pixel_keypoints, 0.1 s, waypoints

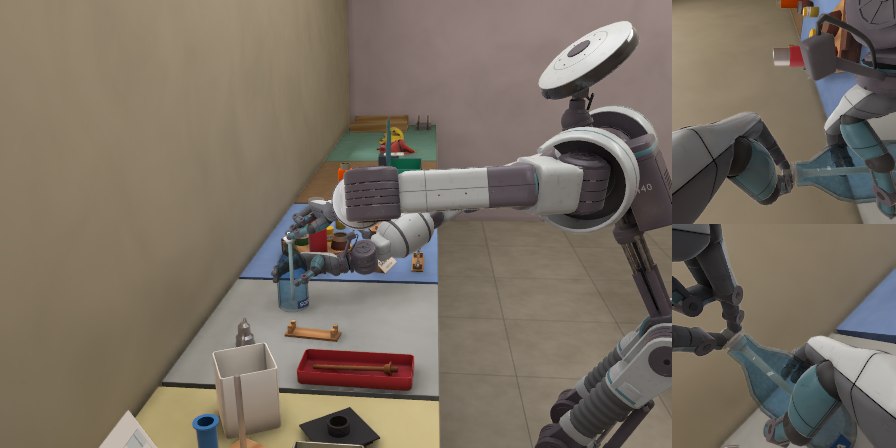R -145 164 1934, -66 46 -60, -73 -20 65, 74, tips 26 11 153, 32 105 154, 7 107 155. L -131 25 1907, -84 54 5, 25 47 -85, 0, tips 19 -42 153, 24 -70 155, 9 -56 79. Base. Camera 848, -3 -95 -31

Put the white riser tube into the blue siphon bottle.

R477554502460589504442580500t498540494i498474498m499488498 L488487501454521504454518500t505480494i504521492m500501501 B500500500
